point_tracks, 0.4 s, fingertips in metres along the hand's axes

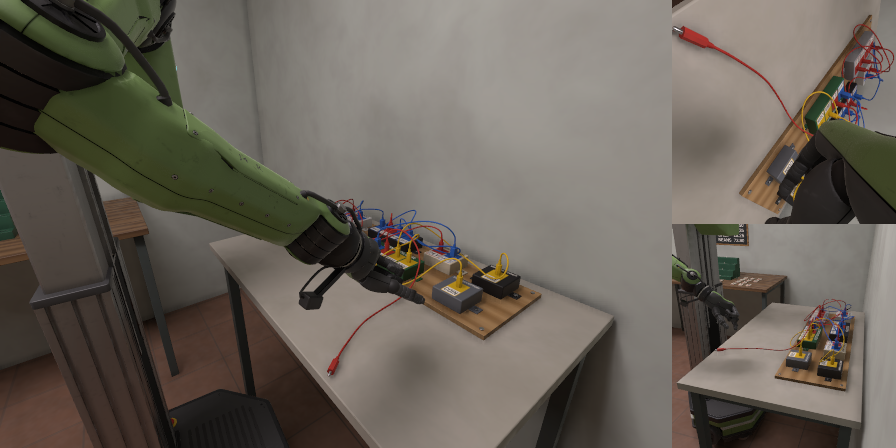R 123 118 519, 88 47 10, -14 5 99, 13, tips 15 27 124, 15 67 125, 6 43 74, -10 40 66. Base. Camera 1258, -2 -93 -36
0: (346.1, 261.2, 0.507)
1: (413.8, 296.3, 0.503)
2: (406.3, 292.8, 0.535)
3 thumb: (0.015, 0.027, 0.124)
4 index: (0.015, 0.067, 0.125)
5 middle: (0.006, 0.043, 0.074)
6 ring: (-0.010, 0.040, 0.066)
base: (0.000, 0.000, 0.000)

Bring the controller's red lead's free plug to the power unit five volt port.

0: (344.5, 263.7, 0.512)
1: (412.3, 298.6, 0.503)
2: (405.4, 295.4, 0.536)
4 index: (0.015, 0.066, 0.125)
6 ring: (-0.010, 0.040, 0.065)
base: (0.000, 0.000, 0.001)
